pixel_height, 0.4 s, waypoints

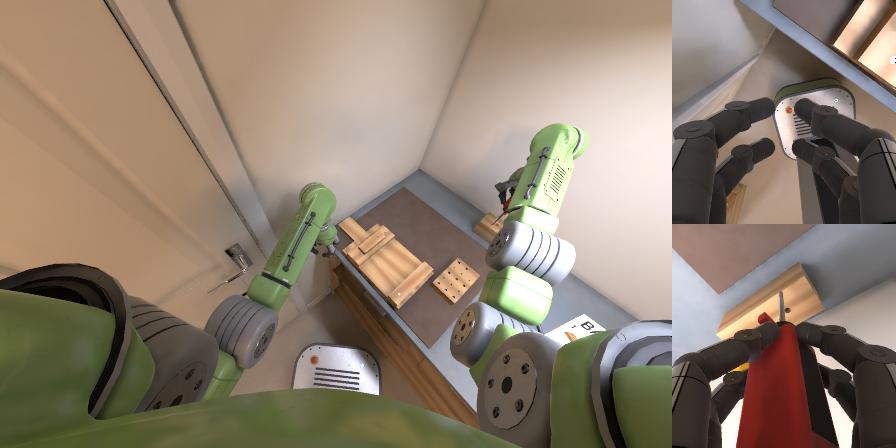R 569 568 452, 26 96 8, -14 -4 99, 10, tips 20 -10 143, 18 16 145, -18 25 146, -18 -21 145. L -48 674 346, -1 100 0, 94 1 -34, 14, tips 18 15 147, 18 -15 147, -18 -15 147, -18 15 147. Base. Camera 793, 0 84 55, 100 0 0

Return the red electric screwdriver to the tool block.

R520200221501500499490t497522487i500460474m501457477r501543475 L321247119500500500501t500500500i500500500m500500500r500500500 B500500500
